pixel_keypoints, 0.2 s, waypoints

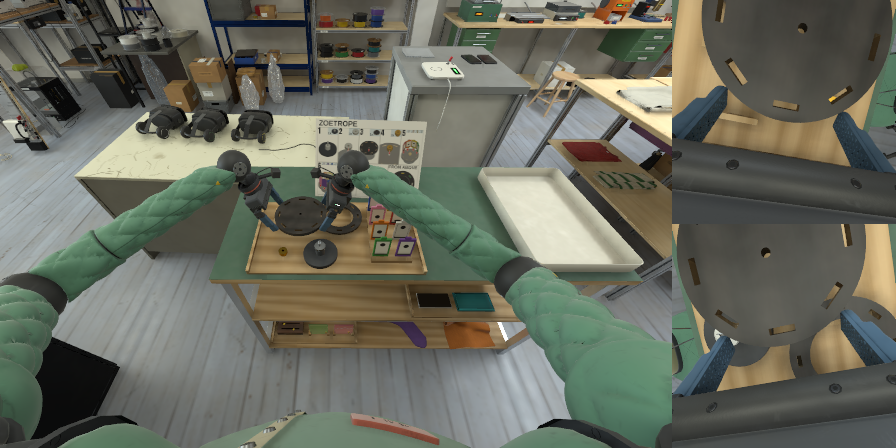R -39 -33 862, -42 60 68, 0 -75 66, 110. L -195 -33 862, 41 60 68, 0 75 -66, 110. Base. Head 0 48. Camera 743, 0 -66 -75

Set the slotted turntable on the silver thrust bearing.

R513458470496519470496474474 L424458470444519470450474473 B500500500 E500500
